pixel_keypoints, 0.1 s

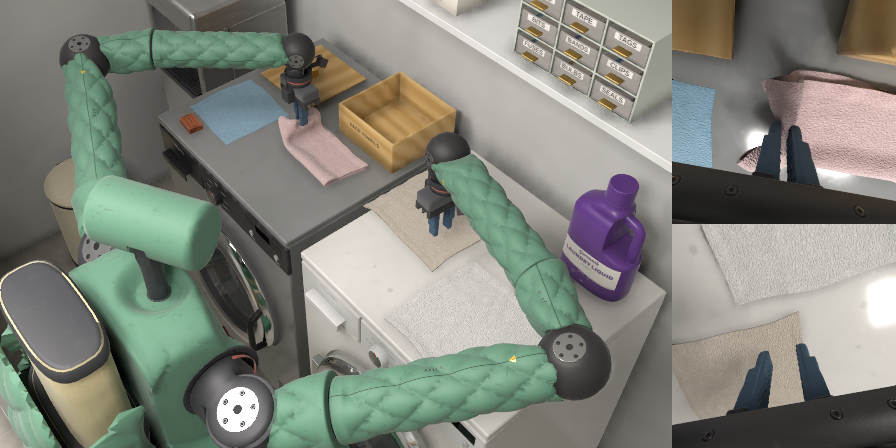R 225 4 1754, 3 68 73, -82 43 -37, 27. L -88 -271 2099, 2 68 73, 57 60 -57, 8. Base. Camera 2265, -2 -68 -73

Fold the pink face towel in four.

R607442500 L468286484473345485469340483 B500500500
